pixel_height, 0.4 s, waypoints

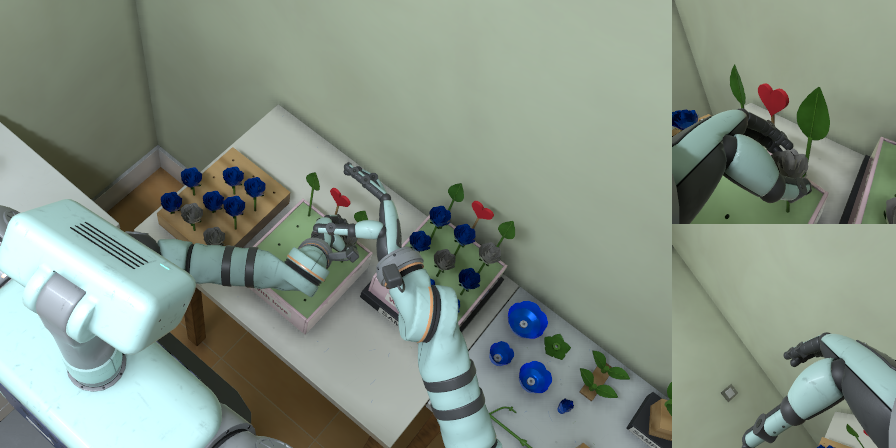R 100 946 560, -90 10 42, 41 -12 90, 81, tips 13 -10 103, 18 89 104, 3 90 105. L 168 1377 731, 66 71 23, 33 0 -94, 35, tips 13 -14 105, 18 -62 106, 3 -60 105. Base. Camera 1537, 9 87 48, 99 -10 0

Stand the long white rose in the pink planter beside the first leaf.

R335198591500500500500 L346236158500500500505t500503500i500497500m500497500 B500500500
